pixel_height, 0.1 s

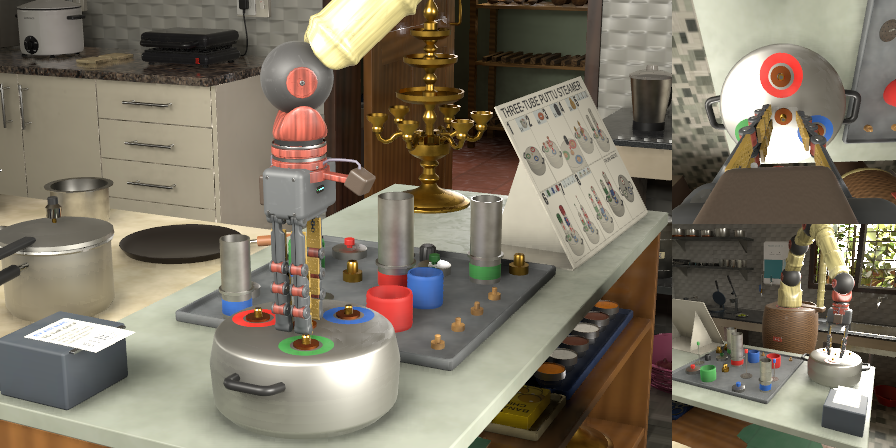R -44 450 1267, 1 100 1, 45 -1 89, 39. Base. Camera 571, 0 26 96, 100 1 0

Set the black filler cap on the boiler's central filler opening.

R303304126 B500500500
